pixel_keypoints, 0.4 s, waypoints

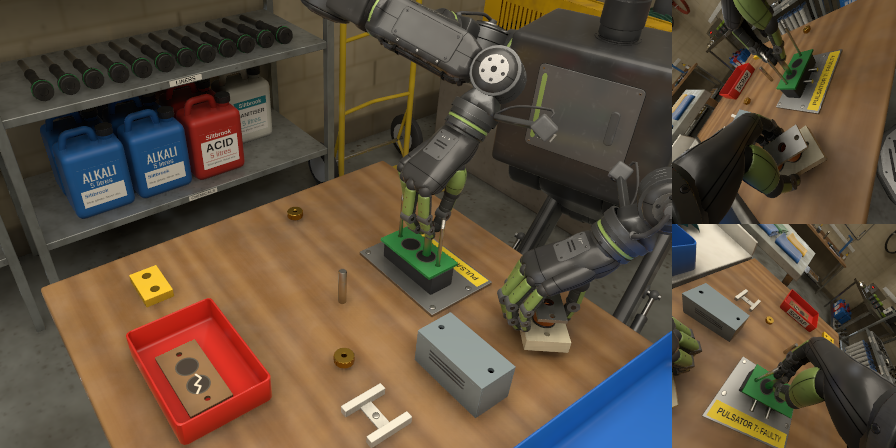R 133 3 860, -1 80 60, -82 33 -46, 3, tips 16 36 124, 23 53 125, 6 55 126, -10 43 56, -22 42 51. L 275 116 825, 0 80 60, 100 4 -7, 50, tips 14 -13 124, 21 -78 125, 4 -78 125, -13 -79 122, -28 -74 109. Base. Camera 1416, 0 -80 -60

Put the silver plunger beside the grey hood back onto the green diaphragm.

R601396504597502502587508505t500510497i499497499m499494497r500500500l500499501 L720521498722627500680623499t500470493i501516497m501509498r500505500l500500500 B500500500
